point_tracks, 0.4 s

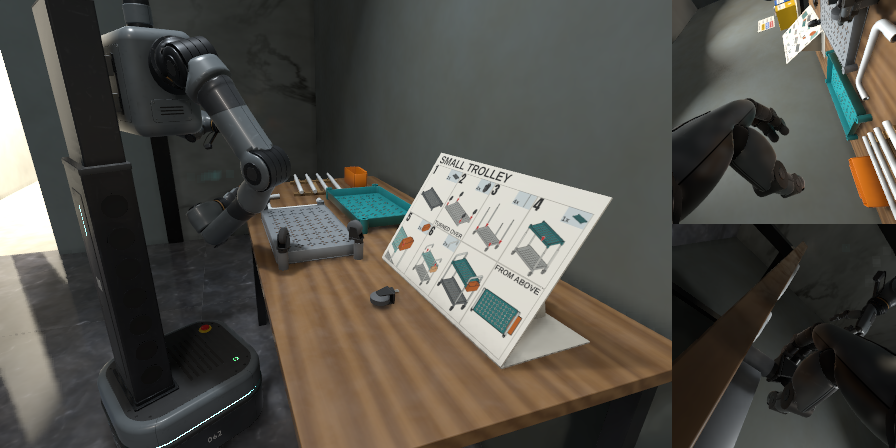R -240 -86 1218, 95 -19 25, -31 -41 86, 46, tips 17 18 123, 26 76 124, 6 84 125, -13 40 67. L -311 -348 1429, 86 15 49, -49 -2 87, 61, tips 17 -8 123, 27 -85 125, 6 -86 125, -13 -40 66. Base. Camera 413, 0 -94 -35
0: (225.9, 203.5, 1.187)
1: (264.3, 200.7, 1.190)
2: (261.5, 193.8, 1.246)
3: (0.017, 0.018, 0.123)
4: (0.026, 0.076, 0.124)
5: (0.006, 0.084, 0.125)
6: (-0.013, 0.040, 0.067)
10: (224.3, 125.0, 1.370)
11: (252.2, 135.7, 1.464)
12: (258.5, 131.7, 1.393)
13: (0.017, -0.008, 0.123)
14: (0.027, -0.085, 0.125)
15: (0.006, -0.086, 0.125)
16: (-0.013, -0.040, 0.066)
base: (0.000, 0.000, 0.000)

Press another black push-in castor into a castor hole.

0: (226.0, 203.6, 1.188)
1: (264.2, 200.4, 1.192)
2: (261.7, 194.1, 1.244)
3: (0.017, 0.024, 0.123)
5: (0.006, 0.085, 0.124)
10: (224.3, 125.0, 1.370)
11: (252.2, 135.8, 1.464)
12: (258.5, 131.7, 1.393)
